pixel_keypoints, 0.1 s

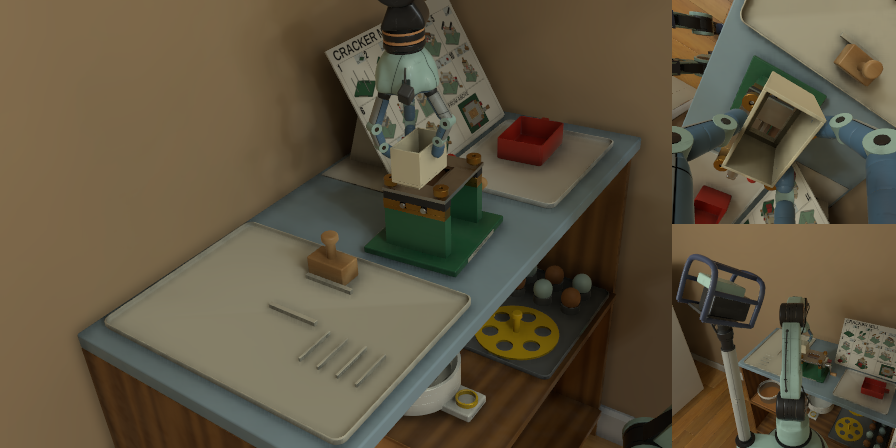R 113 -121 1153, 11 85 51, -82 -21 53, 57, tips 0 -43 147, 28 18 145, -29 18 145. Base. Camera 713, -9 -85 -52

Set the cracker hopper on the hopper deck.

R575252535598366538564358529t500515497i498489498m501490498 B500500500
